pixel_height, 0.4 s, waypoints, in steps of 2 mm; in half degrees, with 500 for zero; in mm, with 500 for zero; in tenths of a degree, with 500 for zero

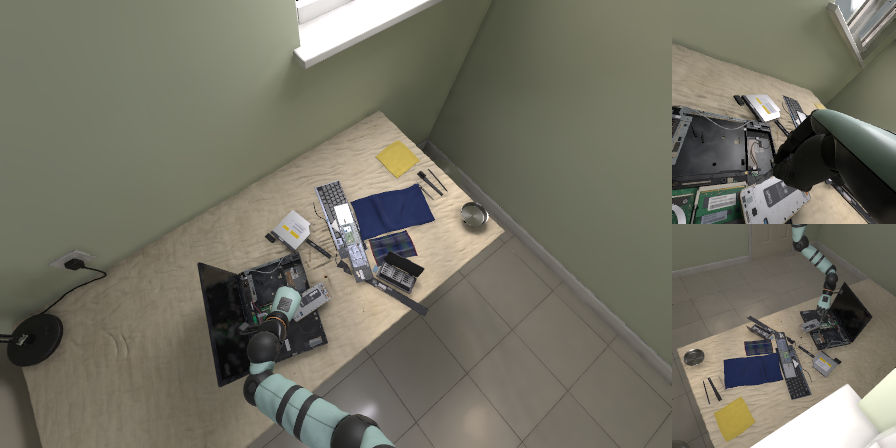R -158 893 105, 1 99 13, 24 -13 96, 0, tips 15 40 124, 21 53 125, 5 53 125, -12 43 55, -28 40 51. Base. Camera 1777, 0 93 38, 100 0 0

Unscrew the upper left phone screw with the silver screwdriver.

R288297443496568507500t502518493i499488495m500493496r500500500l500500500
